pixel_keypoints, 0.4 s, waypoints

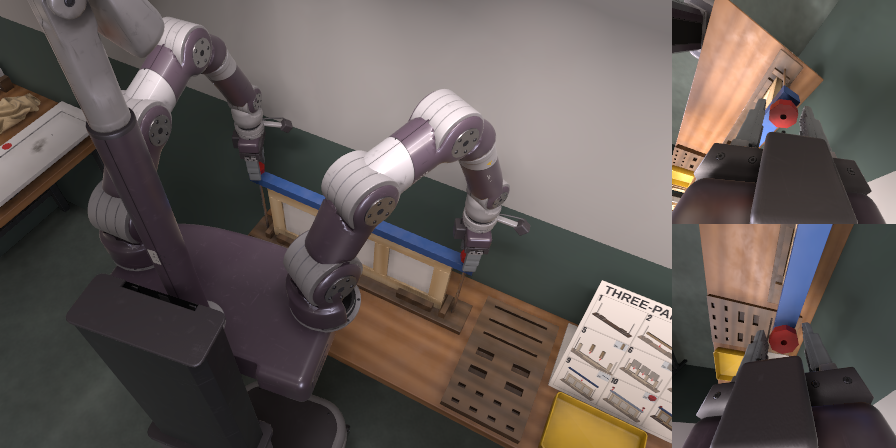R 299 72 1222, 2 62 78, 8 -78 62, 50. L -204 -147 1404, 1 63 78, 7 -78 63, 50. Base. Camera 1276, -2 -62 -78

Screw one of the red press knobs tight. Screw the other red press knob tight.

R640496500632554510631538490 L414362500422407493420422508
